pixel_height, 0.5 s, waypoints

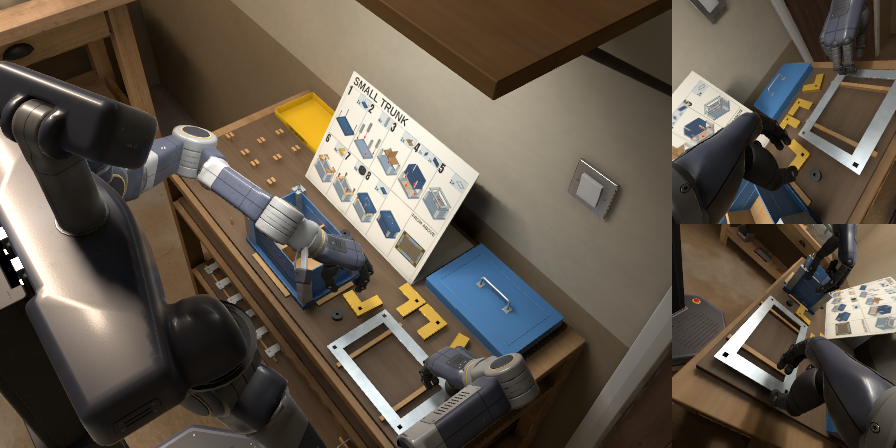R 196 1155 573, 0 100 1, -58 -1 81, 32, tips 15 24 124, 23 70 125, 6 70 125, -10 40 66, -21 39 59. L 19 1090 772, 3 100 1, -99 3 -16, 32, tips 15 -23 125, 24 -71 125, 7 -71 125, -10 -40 66, -22 -39 60. Base. Camera 1222, 0 76 65, 100 0 0

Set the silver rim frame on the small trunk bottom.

R439391067500500500502t500499500i500501500m500501500r500500500l500500500 L350358066499447503501t500500500m500500500r500500499l500500500
